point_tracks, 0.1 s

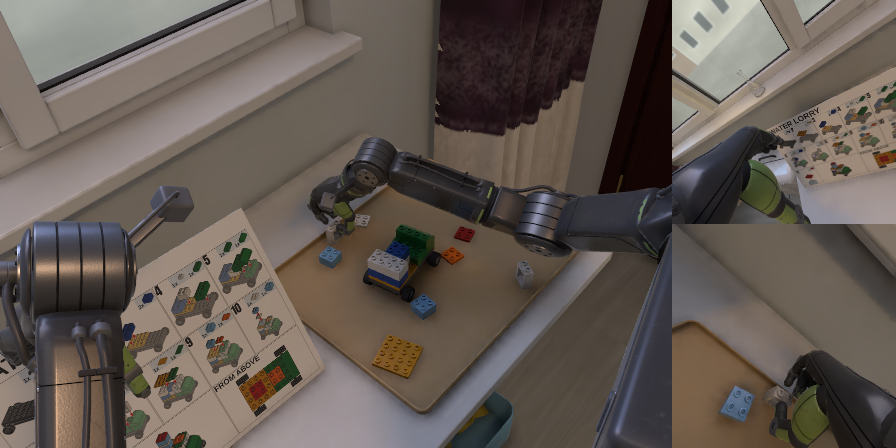R -4 8 1177, 10 74 67, -75 -39 54, 12, tips 17 28 106, 18 66 107, 6 43 75, -10 40 66, -21 39 60. L -232 133 583, 10 73 67, 84 30 -45, 96, tips 15 12 123, 21 -106 124, 4 -106 125, -13 -107 122, -28 -104 102. Base. Camera 835, -9 -73 -67
0: (326.2, 179.0, 1.097)
1: (338.9, 230.2, 1.168)
2: (326.9, 223.8, 1.185)
3: (0.017, 0.028, 0.106)
4: (0.018, 0.066, 0.107)
5: (0.006, 0.043, 0.075)
6: (-0.010, 0.040, 0.066)
7: (-0.021, 0.039, 0.060)
10: (44.2, 276.8, 0.502)
11: (137.6, 384.9, 0.557)
12: (58.8, 336.4, 0.609)
13: (0.015, 0.012, 0.123)
14: (0.021, -0.106, 0.124)
15: (0.004, -0.106, 0.125)
16: (-0.013, -0.107, 0.122)
17: (-0.028, -0.104, 0.102)
base: (0.000, 0.000, 0.000)

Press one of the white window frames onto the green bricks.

0: (326.7, 182.0, 1.102)
1: (339.3, 232.8, 1.173)
2: (327.3, 226.3, 1.191)
3: (0.017, 0.027, 0.106)
6: (-0.010, 0.040, 0.067)
10: (44.4, 276.7, 0.502)
11: (137.7, 384.9, 0.557)
12: (58.8, 336.3, 0.609)
